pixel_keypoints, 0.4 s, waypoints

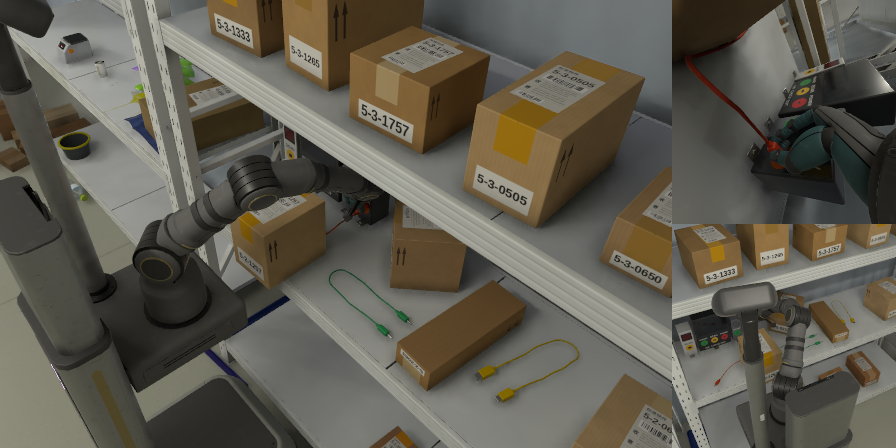R 60 -39 1521, 30 56 77, -55 -56 62, 6, tips 12 30 103, 21 47 106, 6 51 106. Base. Camera 1029, 0 -75 -66

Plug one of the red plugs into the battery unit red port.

R508435499524480500520474497t505533481i494478489m498479488 B501501500
